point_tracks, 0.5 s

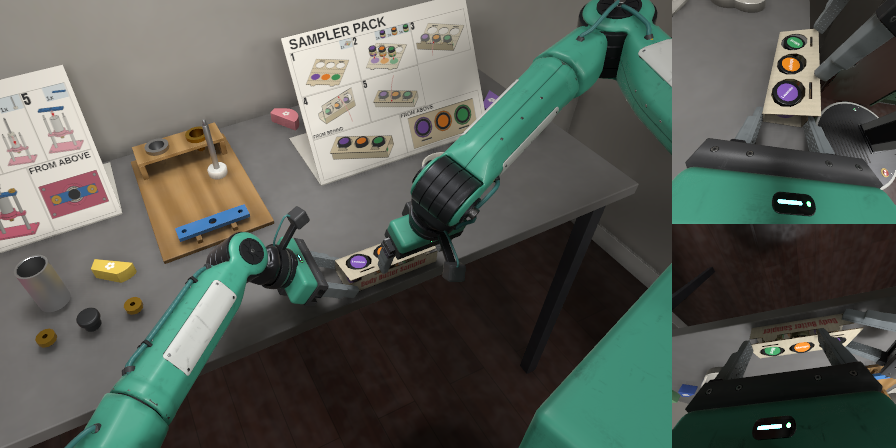R 128 51 866, -8 45 89, -91 32 -25, 97. L 11 92 897, 75 18 63, 40 64 -66, 59. Camera 716, -5 -71 -71
0: (428.7, 220.6, 0.760)
1: (441.3, 241.7, 0.881)
2: (380.1, 265.5, 0.851)
10: (284.7, 267.5, 0.821)
11: (350.8, 292.5, 0.871)
12: (332.0, 260.3, 0.923)

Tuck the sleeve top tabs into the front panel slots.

0: (427.9, 228.9, 0.771)
1: (440.3, 248.6, 0.892)
2: (380.0, 272.2, 0.863)
10: (285.3, 267.8, 0.822)
11: (351.2, 292.9, 0.872)
12: (332.8, 261.0, 0.923)
